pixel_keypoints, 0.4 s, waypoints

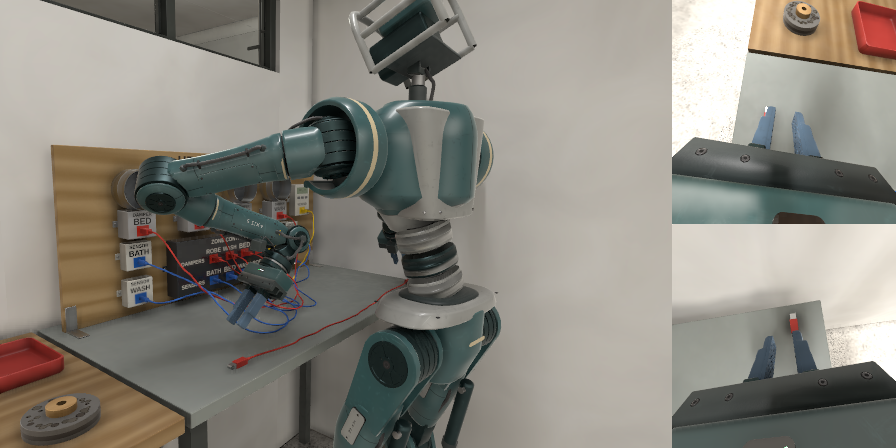R 224 127 1445, 26 76 60, 86 9 -49, 25. L -197 193 843, -48 76 -44, -75 -10 65, 25. Base. Camera 1188, 2 -99 -13

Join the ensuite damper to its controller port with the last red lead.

R564529518565565517576567515 L437596489399667480414676483 B500500500
